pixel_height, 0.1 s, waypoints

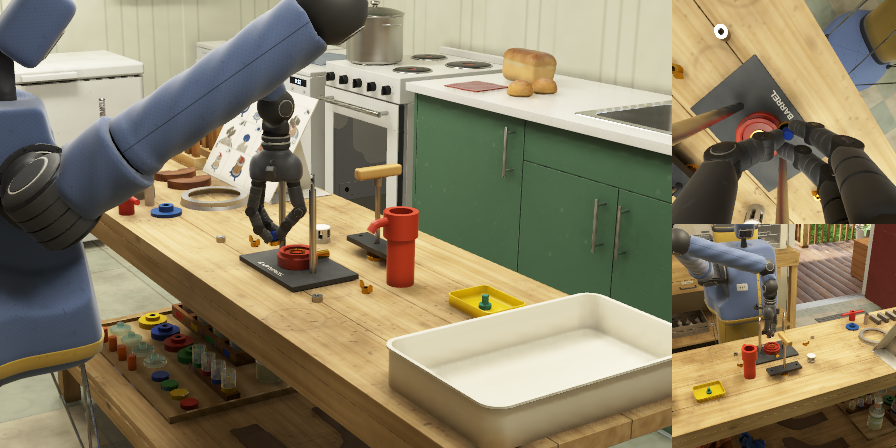R -123 647 2134, -1 100 -1, -99 -1 16, 0, tips 0 -10 176, 15 15 180, -15 1 174. Camera 742, 0 28 96, 100 0 0

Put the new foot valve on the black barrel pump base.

R289227096501500500500t500516491i500474488m500494496
